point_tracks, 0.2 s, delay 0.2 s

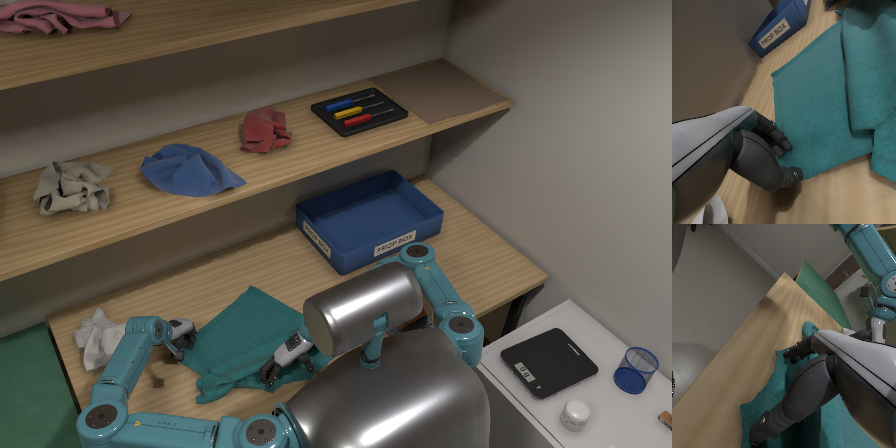R -119 386 1538, -6 76 65, -92 21 -33, 96, tips 15 -13 123, 21 104 125, 4 106 125. L -395 331 1584, -4 76 65, -33 61 -72, 26, tips 15 -26 125, 21 -67 125, 4 -67 125. Base. Camera 1311, 4 -76 -65
0: (288.4, 345.2, 1.461)
1: (309.4, 368.4, 1.557)
2: (266.1, 381.7, 1.519)
3: (0.015, -0.013, 0.123)
4: (0.021, 0.104, 0.125)
5: (0.004, 0.106, 0.125)
10: (177.7, 319.7, 1.505)
11: (179.3, 356.5, 1.567)
12: (188.3, 343.0, 1.600)
13: (0.015, -0.026, 0.125)
14: (0.021, -0.067, 0.125)
15: (0.004, -0.067, 0.125)
base: (0.000, 0.000, 0.000)

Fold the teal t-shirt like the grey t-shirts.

0: (287.7, 346.0, 1.463)
1: (309.5, 368.9, 1.559)
2: (266.2, 382.6, 1.522)
3: (0.016, -0.012, 0.123)
4: (0.021, 0.108, 0.124)
5: (0.004, 0.106, 0.126)
10: (177.5, 320.4, 1.507)
11: (179.0, 357.4, 1.568)
12: (188.1, 343.9, 1.602)
13: (0.015, -0.026, 0.124)
14: (0.021, -0.068, 0.125)
15: (0.004, -0.069, 0.125)
